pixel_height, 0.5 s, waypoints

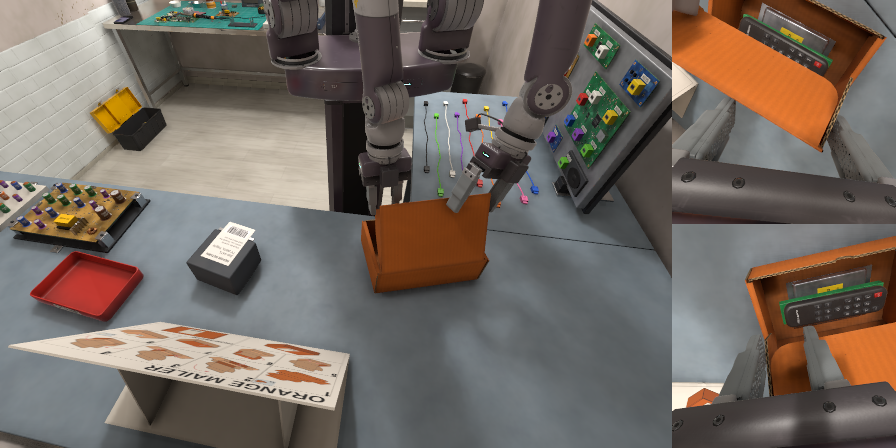R 96 486 484, 7 99 -13, 99 -5 14, 40. L 272 458 457, -29 93 -20, 88 35 33, 94. Base. Camera 659, -1 75 66, 100 2 0

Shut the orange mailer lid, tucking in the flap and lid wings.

R379211131491499496499 L460203167498517508499 B500500500
